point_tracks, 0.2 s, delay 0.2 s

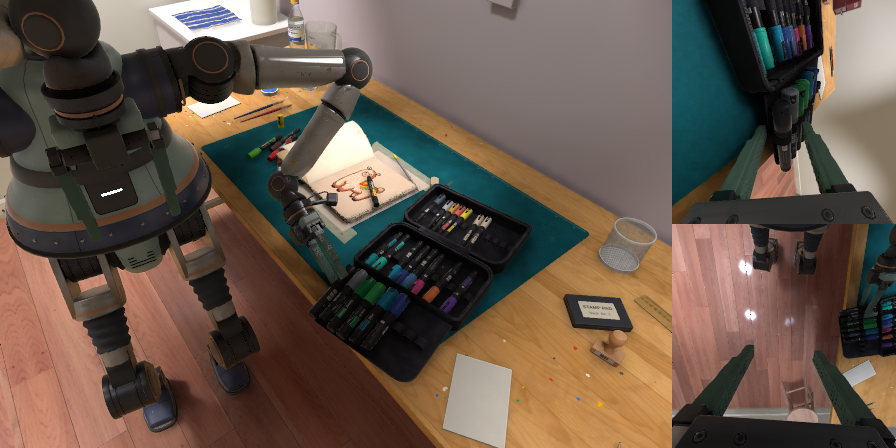R -240 -9 550, 0 73 68, 87 -34 37, 80. L 4 108 958, 52 84 -18, 28 -36 -89, 47. Camera 1510, 0 -73 -68
0: (98.9, 127.9, 0.469)
1: (89.2, 230.3, 0.532)
2: (175.4, 202.4, 0.568)
10: (307.3, 226.6, 0.979)
11: (341.4, 270.6, 0.928)
12: (332.3, 279.1, 0.988)

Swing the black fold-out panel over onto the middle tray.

0: (99.8, 128.7, 0.468)
1: (89.9, 230.9, 0.532)
2: (176.1, 203.0, 0.568)
10: (311.4, 225.6, 0.968)
11: (349.2, 268.2, 0.918)
12: (334.3, 280.2, 0.974)
